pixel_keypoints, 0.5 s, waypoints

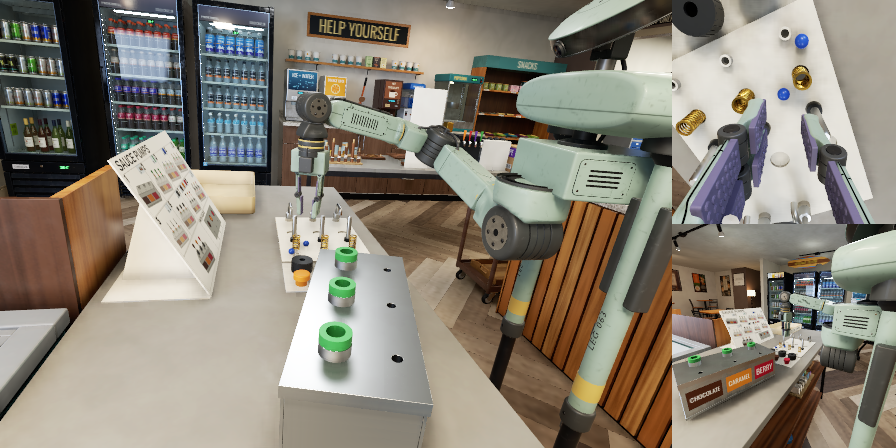R -71 -40 940, -8 94 33, -98 -14 16, 28. Base. Camera 397, 8 -94 -34

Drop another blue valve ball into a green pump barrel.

R472455530478523529460519529 B500500500
